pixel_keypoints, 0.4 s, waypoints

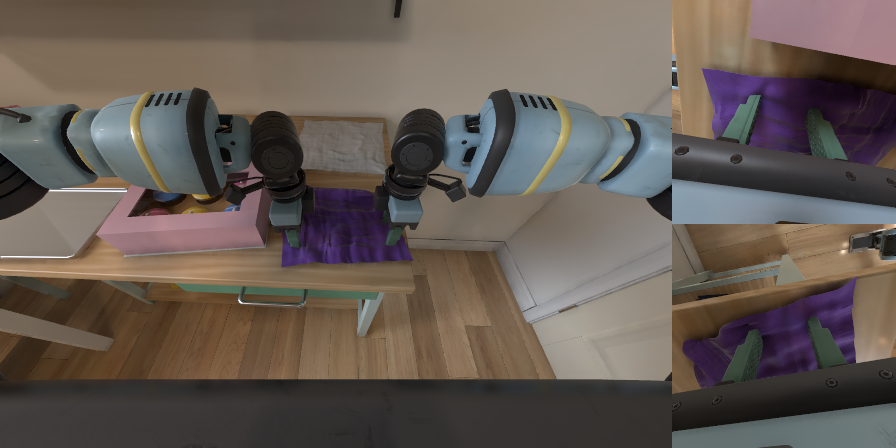R 115 12 483, -1 61 79, 0 79 -61, 50. L -83 17 481, 1 61 79, -2 -79 61, 50. Base. Head 0 52. Camera 403, 0 -62 -79

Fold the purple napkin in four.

R566450494 L451455496 B500500500 E500500
